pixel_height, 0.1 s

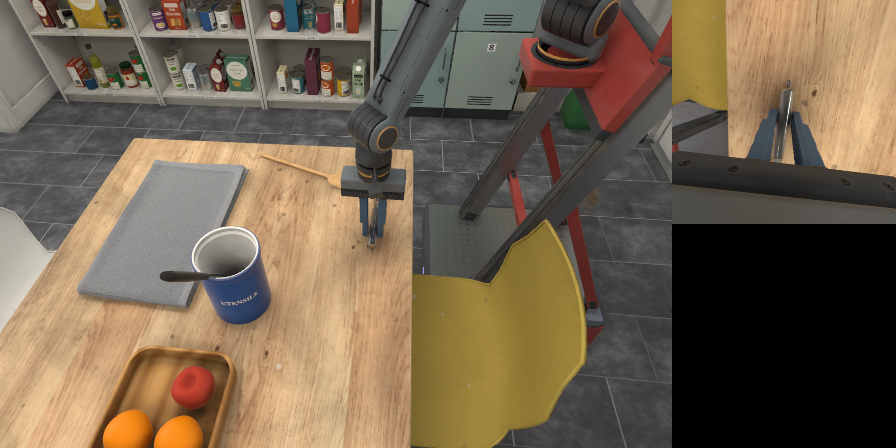R 52 762 663, 1 100 -4, -99 2 16, 23. Camera 779, -3 74 67, 100 4 0

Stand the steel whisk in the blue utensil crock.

R372229016500500500477
